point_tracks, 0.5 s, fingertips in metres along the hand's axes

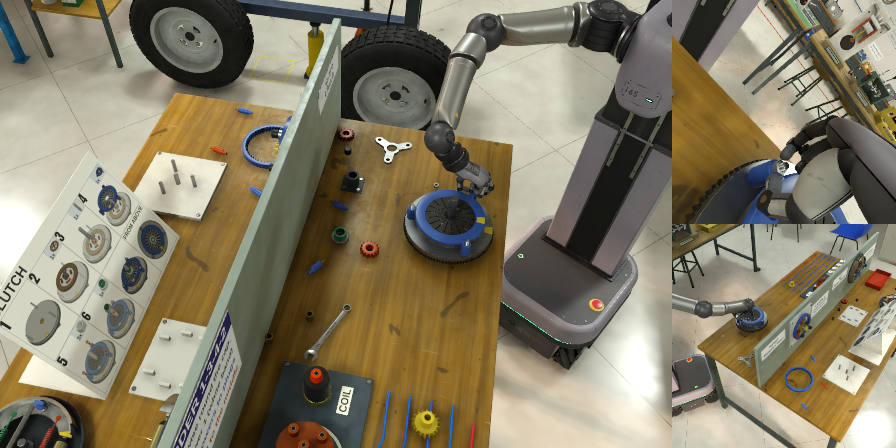R 341 -75 1563, 5 64 77, 96 18 -21, 11, tips 14 23 91, 15 55 92, 6 37 57, -8 35 50. Base. Camera 1244, 0 -63 -78
0: (478.7, 158.0, 1.471)
1: (466.3, 191.6, 1.567)
2: (478.7, 193.8, 1.560)
3 thumb: (0.014, 0.023, 0.091)
4 index: (0.015, 0.055, 0.092)
5 middle: (0.006, 0.037, 0.057)
6 ring: (-0.008, 0.035, 0.050)
base: (0.000, 0.000, 0.000)

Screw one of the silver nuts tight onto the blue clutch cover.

0: (480.9, 159.4, 1.468)
1: (470.1, 196.0, 1.557)
2: (476.6, 188.2, 1.571)
3 thumb: (0.014, 0.023, 0.090)
4 index: (0.014, 0.057, 0.092)
5 middle: (0.006, 0.037, 0.062)
6 ring: (-0.008, 0.034, 0.054)
